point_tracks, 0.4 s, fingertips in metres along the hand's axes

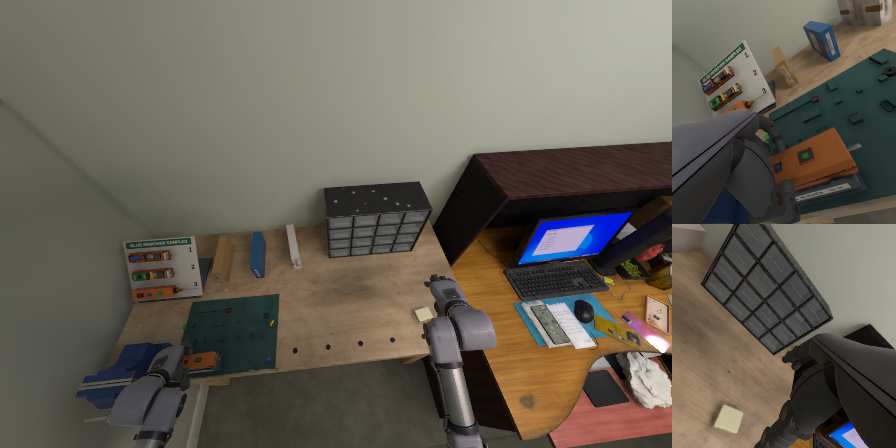R 309 240 697, 21 52 83, -7 -84 54, 96, tips 15 -12 123, 26 105 124, 5 106 125, -16 106 122, -40 102 103. L -477 447 726, -1 62 78, 34 74 -58, 20, tips 14 -22 108, 23 -70 109, 5 -45 63, -12 -43 56, -28 -40 51. Base. Camera 1804, 0 -62 -79
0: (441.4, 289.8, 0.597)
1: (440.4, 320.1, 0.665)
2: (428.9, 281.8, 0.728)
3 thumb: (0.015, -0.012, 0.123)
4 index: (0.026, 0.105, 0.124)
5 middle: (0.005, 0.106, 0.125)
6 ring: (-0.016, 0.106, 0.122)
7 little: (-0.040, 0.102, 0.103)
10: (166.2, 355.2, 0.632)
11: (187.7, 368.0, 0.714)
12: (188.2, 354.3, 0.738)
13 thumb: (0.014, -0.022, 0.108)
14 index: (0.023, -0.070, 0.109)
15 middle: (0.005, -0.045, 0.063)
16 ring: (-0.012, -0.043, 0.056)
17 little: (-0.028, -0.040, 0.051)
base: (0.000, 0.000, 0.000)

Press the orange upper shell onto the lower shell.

0: (441.9, 290.0, 0.597)
1: (440.9, 320.4, 0.665)
2: (429.3, 282.0, 0.727)
10: (168.7, 357.8, 0.638)
11: (189.7, 367.9, 0.724)
12: (190.0, 359.3, 0.739)
13 thumb: (0.018, -0.039, 0.103)
14 index: (0.022, -0.053, 0.102)
